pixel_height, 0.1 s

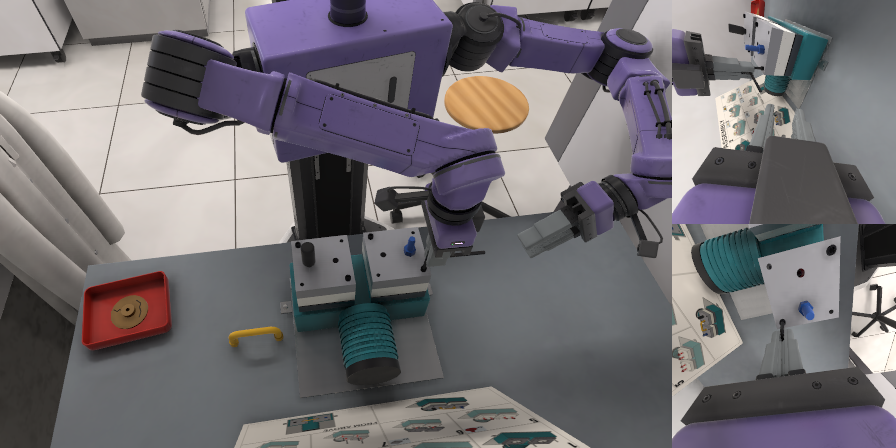R 150 613 377, 0 100 0, -10 0 100, 4. L 307 621 405, -83 50 -26, 47 87 15, 28. Base. Camera 807, -1 81 58, 100 1 0

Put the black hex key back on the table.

R436253198500499500496 L530243186 B500500500
